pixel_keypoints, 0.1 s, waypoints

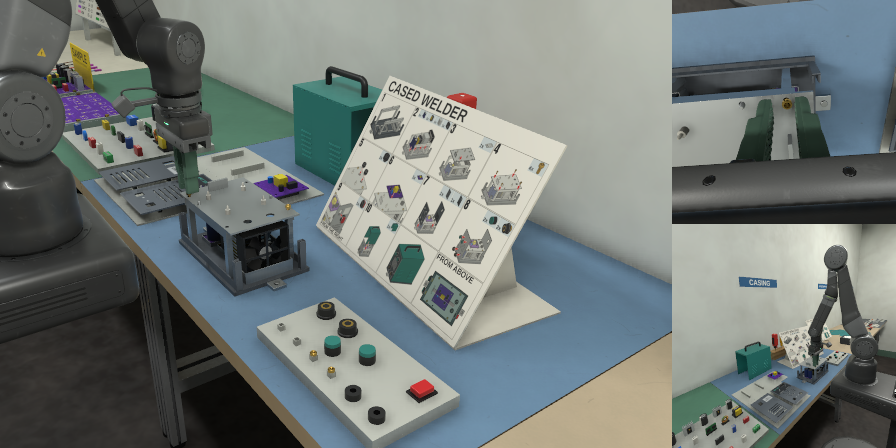R -243 -67 1083, 1 90 44, -57 -36 74, 18. Base. Camera 1339, 0 -90 -44

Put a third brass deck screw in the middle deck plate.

R354324461366439461355427465 B500500500
